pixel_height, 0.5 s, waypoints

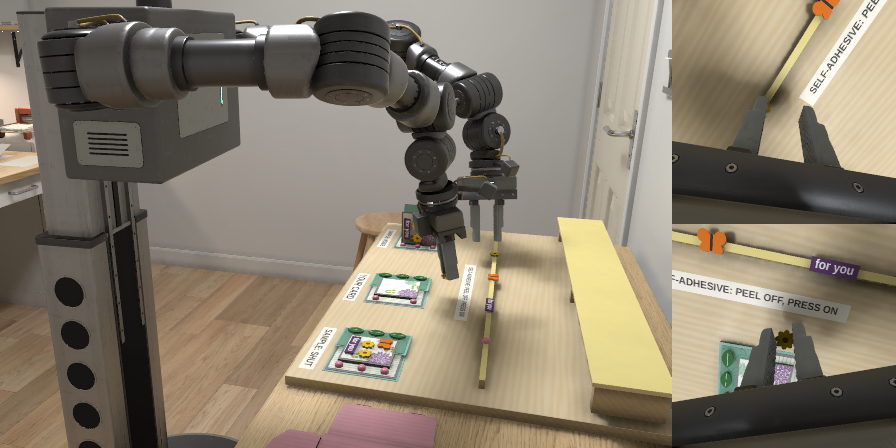R 199 400 1003, 21 98 3, 14 0 -99, 18. L 307 399 1186, 2 96 -26, -100 0 -8, 33. Base. Camera 474, 0 30 95, 100 0 0

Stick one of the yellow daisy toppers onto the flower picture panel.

R449269073500500500491 L494233074501496500500 B500500500
